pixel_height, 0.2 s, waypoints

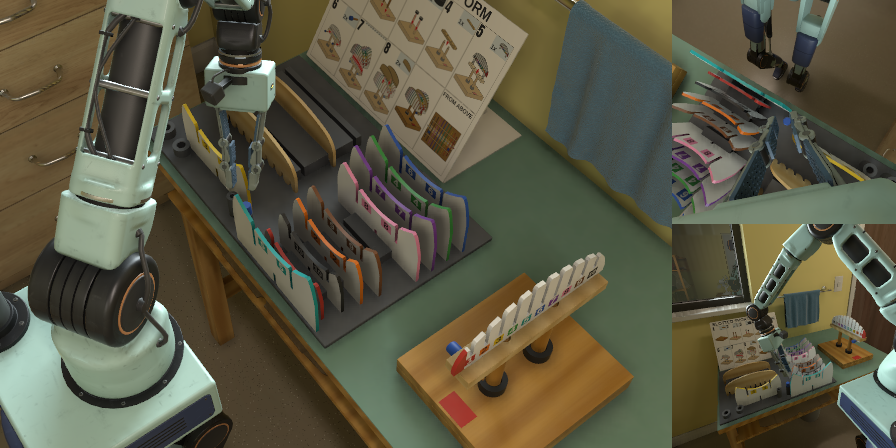R -162 1045 896, -5 93 -37, -99 0 15, 23. Base. Camera 1195, -1 80 61, 100 1 0

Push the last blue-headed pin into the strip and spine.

R241175145501500500500
